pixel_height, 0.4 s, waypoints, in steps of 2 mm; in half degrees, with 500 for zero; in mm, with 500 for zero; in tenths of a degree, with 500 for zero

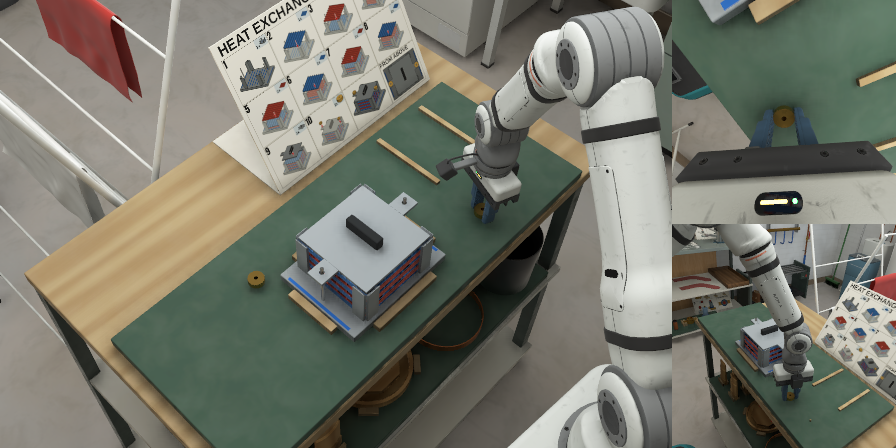R 246 1168 901, 0 100 1, -42 -1 91, 27. Base. Camera 2047, -1 80 60, 100 1 0

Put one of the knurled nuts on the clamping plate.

R483202448500497500487 B500500500
